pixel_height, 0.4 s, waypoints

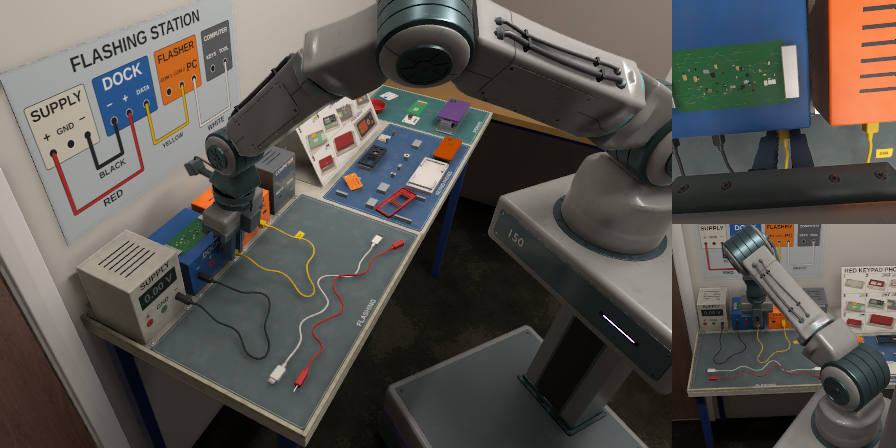R -157 620 655, -10 99 5, 45 0 89, 12. Base. Camera 666, 3 64 77, 100 -5 0

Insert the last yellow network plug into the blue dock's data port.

R231249044500500500488 B500500499
